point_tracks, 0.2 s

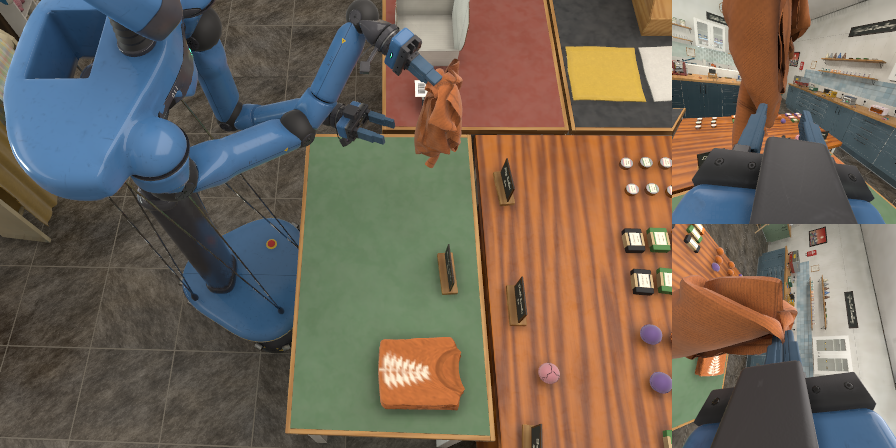R 219 -323 1234, 71 69 -13, 11 -29 -95, 5. L 129 -245 1443, 84 35 -40, -50 79 -35, 47. Base. Camera 1699, -5 -43 -90
0: (393.8, 44.4, 1.249)
1: (431.1, 82.0, 1.245)
2: (434.1, 76.1, 1.222)
10: (345.4, 117.3, 1.492)
11: (378.2, 139.2, 1.432)
12: (390.1, 120.6, 1.455)
base: (0.000, 0.000, 0.000)

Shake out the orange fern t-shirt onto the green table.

0: (393.8, 44.4, 1.249)
1: (431.2, 81.7, 1.244)
2: (434.0, 76.4, 1.223)
10: (347.0, 117.8, 1.488)
11: (379.9, 139.9, 1.427)
12: (391.9, 121.1, 1.451)
